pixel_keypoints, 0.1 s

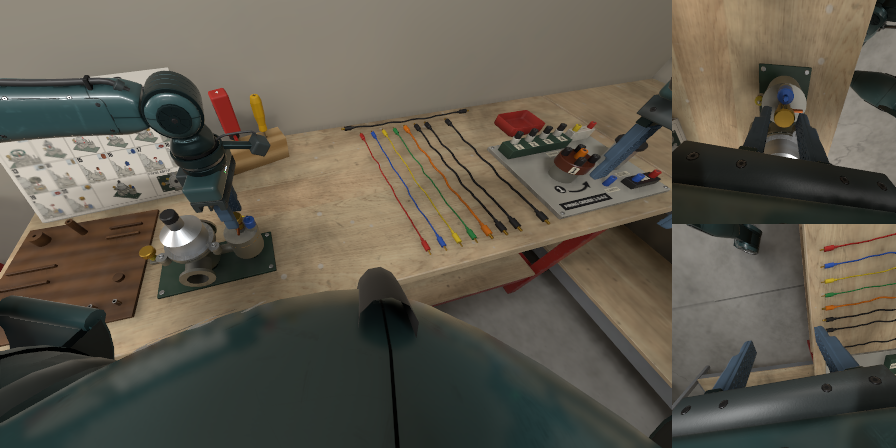R 364 -39 300, 0 61 79, -32 -75 58, 75. L -194 -18 470, 1 60 80, 12 79 -60, 32. Base. Head 8 53. Camera 1318, 0 -60 -80

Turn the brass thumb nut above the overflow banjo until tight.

R897295499 L370409500395500500399469500
